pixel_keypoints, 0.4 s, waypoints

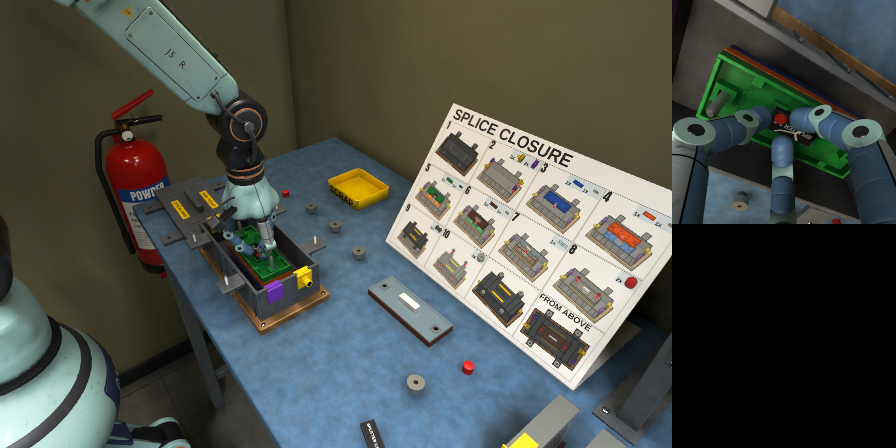R -141 43 795, 2 80 60, -58 -48 66, 17, tips 0 -20 147, 14 6 146, -14 6 146. Base. Camera 581, -2 -80 -60

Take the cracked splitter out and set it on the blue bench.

R412448499425536505418527493t500500500i492498497m508498497 B500500500
